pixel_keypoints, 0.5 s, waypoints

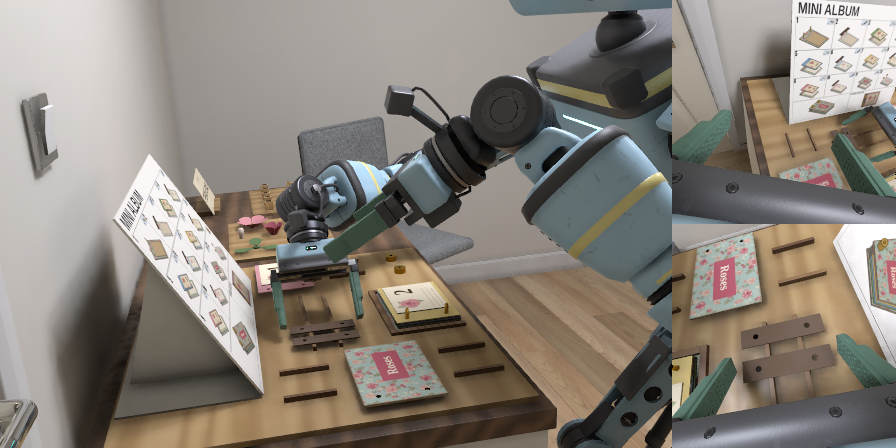R -23 143 1059, 17 88 -45, -98 12 -13, 110. L 19 8 741, -74 54 40, 28 -29 91, 110. Base. Camera 482, -7 -95 -29

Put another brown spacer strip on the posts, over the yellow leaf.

R474540502 L603416499531484500499537500 B500499500
